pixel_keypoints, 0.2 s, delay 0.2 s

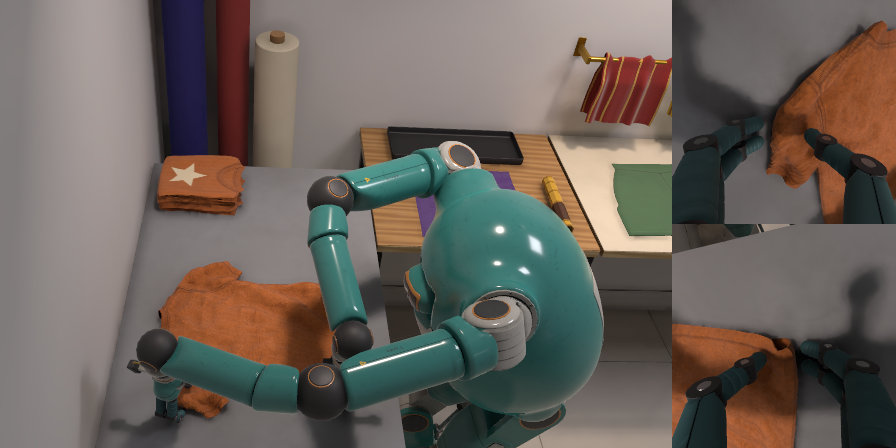R 8 335 1564, -9 53 84, 5 85 -53, 37, tips 0 -28 146, 12 26 146, -12 26 147. L -308 345 1503, 0 54 84, 30 -80 52, 44, tips 0 31 145, 12 -30 146, -12 -30 146. Base. Camera 1290, 9 -76 -65

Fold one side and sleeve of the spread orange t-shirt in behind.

R509708501502722500504757502t500505500i500497501m500496500 L334723502352737500340777503t500496500i500504500m500503500
